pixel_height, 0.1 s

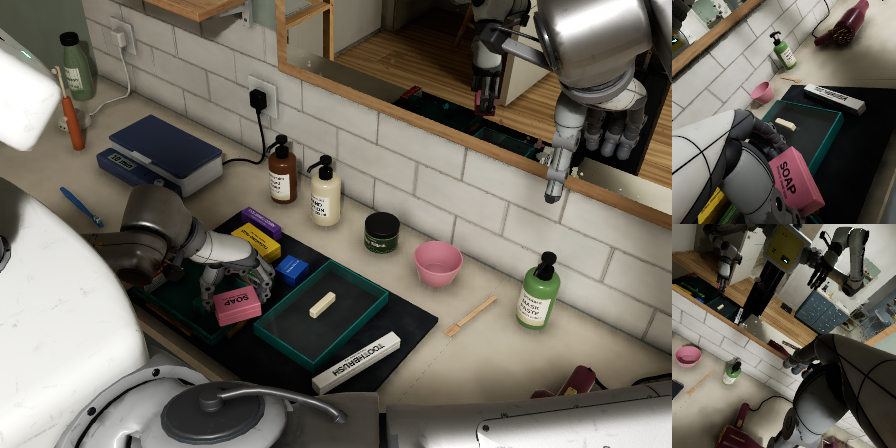R 270 444 627, 0 100 0, 68 0 73, 104, tips 9 -10 133, 25 112 135, 7 113 135, -11 113 131. L -157 855 807, 0 100 -1, -92 0 -39, 69, tips 11 -4 134, 26 -90 135, 7 -90 135, -11 -47 60. Base. Camera 963, 1 65 76, 100 -1 0

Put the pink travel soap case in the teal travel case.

R574163520500500500500 L232292107501481501485t501485500i499506500m500508499r500501500 B500500500
